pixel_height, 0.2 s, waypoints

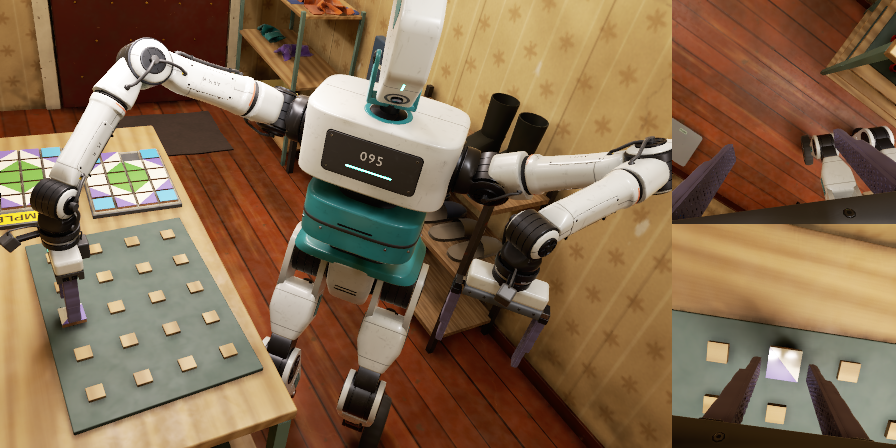R -378 915 825, 0 100 0, -51 0 86, 60. L 393 755 699, 0 100 0, -95 0 31, 128. Base. Camera 971, 11 60 79, 98 -17 0

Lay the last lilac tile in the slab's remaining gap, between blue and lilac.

R070308041 L477344216
